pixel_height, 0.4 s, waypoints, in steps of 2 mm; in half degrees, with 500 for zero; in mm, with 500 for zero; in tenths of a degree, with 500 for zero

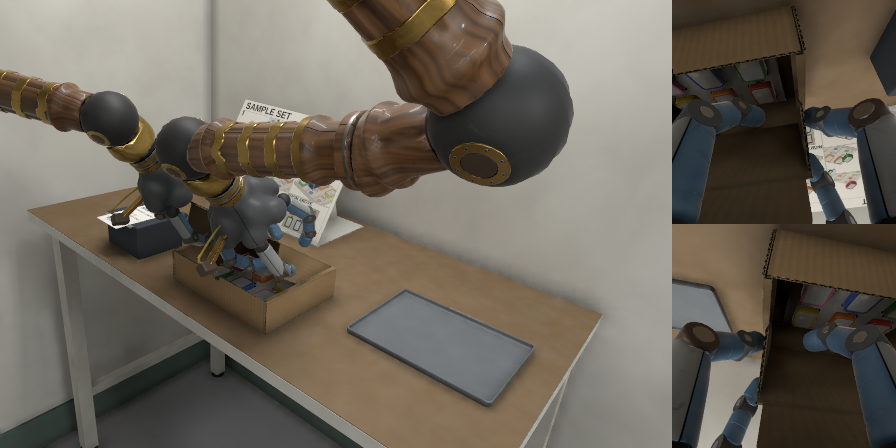R -59 392 800, 42 74 52, -37 -39 84, 63, tips 0 -40 178, 41 0 179, 0 42 179, -41 0 179. L -209 391 919, 41 75 52, -91 38 18, 63, tips 0 41 179, 42 0 179, 0 -42 179, -41 0 179. Base. Camera 1319, 3 38 92, 100 -9 0

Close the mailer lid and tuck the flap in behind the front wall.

R266265459500500499501t500499500i499501500m500500500r500500500 L190226459500500500501t500500500i500500500m500501500r500500500 B500500500
